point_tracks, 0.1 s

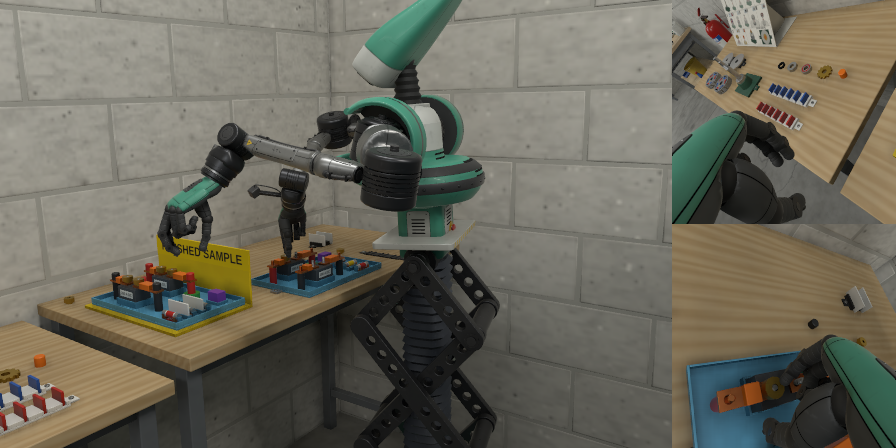R -132 73 1712, 4 99 10, -17 -9 98, 23, tips 15 21 124, 15 74 125, 6 44 74, -10 40 66, -21 39 59. L -283 43 1213, 3 98 20, 92 -11 37, 36, tips 15 -21 125, 23 -72 126, 7 -72 126, -10 -40 66, -22 -39 59. Base. Camera 502, -3 -98 -20
0: (284.5, 205.9, 1.700)
1: (287.2, 251.0, 1.691)
2: (285.7, 248.9, 1.733)
3: (0.015, 0.021, 0.124)
4: (0.015, 0.074, 0.125)
5: (0.006, 0.044, 0.074)
6: (-0.010, 0.040, 0.066)
7: (-0.021, 0.039, 0.059)
10: (183.0, 183.5, 1.189)
11: (202.6, 243.5, 1.223)
12: (173.3, 247.0, 1.202)
13: (0.015, -0.021, 0.125)
14: (0.023, -0.072, 0.126)
15: (0.007, -0.072, 0.126)
16: (-0.010, -0.040, 0.066)
17: (-0.022, -0.039, 0.059)
base: (0.000, 0.000, 0.000)

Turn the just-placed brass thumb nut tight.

0: (282.9, 204.6, 1.703)
1: (291.3, 248.9, 1.699)
2: (283.2, 247.8, 1.733)
4: (0.015, 0.073, 0.126)
7: (-0.021, 0.040, 0.059)
10: (183.6, 183.5, 1.189)
11: (203.1, 243.6, 1.223)
12: (173.8, 247.0, 1.203)
15: (0.007, -0.073, 0.126)
16: (-0.010, -0.040, 0.065)
17: (-0.022, -0.039, 0.060)
base: (0.000, 0.000, 0.001)
